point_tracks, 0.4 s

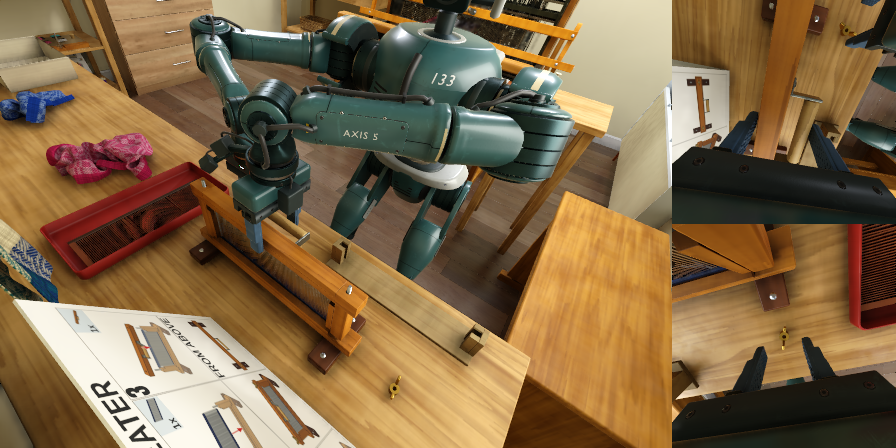R -181 -50 697, -9 70 71, -78 -49 39, 50. L -101 12 513, -11 69 72, 62 -51 59, 70. Base. Camera 537, 9 -70 -71
0: (249.5, 155.7, 0.612)
1: (265.7, 208.2, 0.684)
2: (245.1, 193.9, 0.711)
10: (272.1, 172.2, 0.428)
11: (293.6, 216.7, 0.540)
12: (253.6, 245.2, 0.487)
base: (0.000, 0.000, 0.000)

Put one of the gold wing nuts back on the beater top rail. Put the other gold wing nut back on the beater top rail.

10: (272.0, 170.1, 0.425)
11: (294.7, 214.3, 0.539)
12: (251.8, 244.7, 0.482)
